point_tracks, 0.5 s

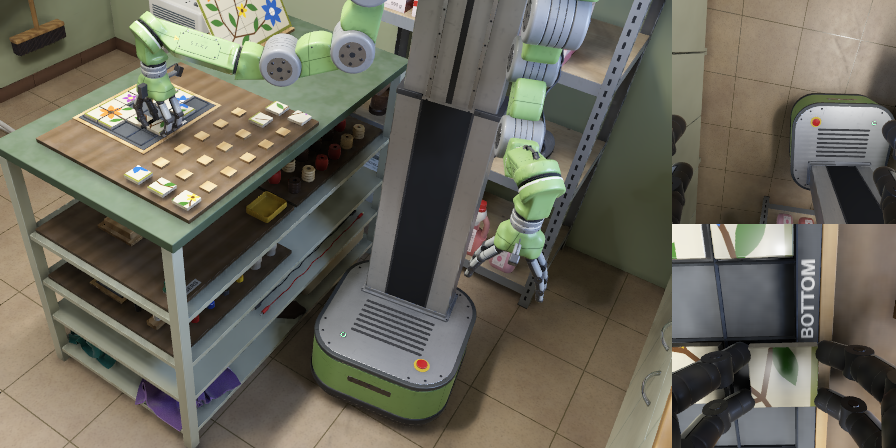R -448 -252 1742, -8 75 66, 84 41 -36, 41, tips 18 -29 146, 18 28 146, -18 29 146, -18 -29 146. L 350 112 1414, -8 75 66, -91 -32 25, 126, tips 18 74 147, 18 -74 147, -18 -74 147, -18 74 147. Base. Camera 1034, 8 -75 -66
0: (154.5, 82.3, 1.663)
1: (149.9, 119.6, 1.753)
2: (167.8, 128.3, 1.731)
3: (0.018, -0.029, 0.146)
4: (0.018, 0.028, 0.146)
5: (-0.018, 0.029, 0.146)
6: (-0.018, -0.029, 0.146)
10: (520.0, 234.5, 1.335)
11: (470.7, 265.6, 1.432)
12: (539.9, 289.6, 1.396)
13: (0.018, 0.074, 0.147)
14: (0.018, -0.074, 0.147)
15: (-0.018, -0.074, 0.147)
16: (-0.018, 0.074, 0.147)
base: (0.000, 0.000, 0.000)

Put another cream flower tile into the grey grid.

0: (157.4, 82.4, 1.657)
1: (149.0, 117.4, 1.749)
2: (168.1, 128.2, 1.730)
3: (0.018, -0.031, 0.146)
4: (0.018, 0.030, 0.146)
5: (-0.018, 0.030, 0.146)
6: (-0.018, -0.030, 0.146)
10: (520.2, 234.4, 1.334)
11: (471.0, 265.5, 1.432)
12: (540.2, 289.5, 1.395)
